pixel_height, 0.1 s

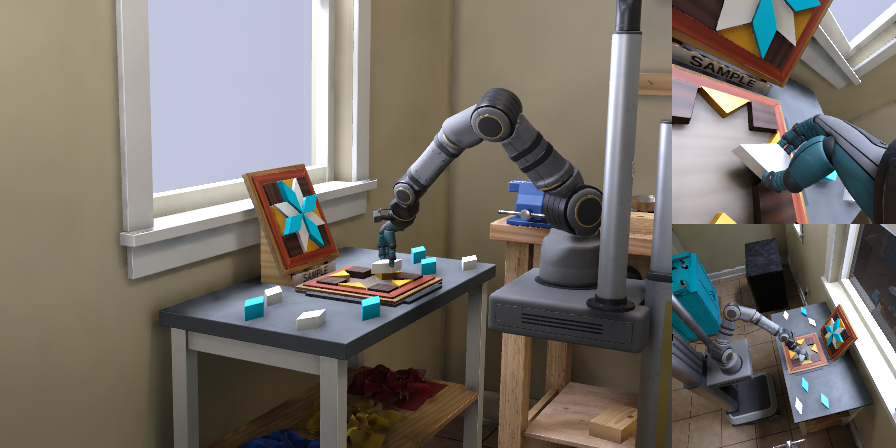R 129 465 2162, 0 100 -1, -28 0 96, 35, tips 13 15 105, 18 62 105, 4 62 105. Base. Camera 527, 0 17 99, 100 -1 0

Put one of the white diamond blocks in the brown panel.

R387260059500502500485t500506499i500497499m500498500 B500500500
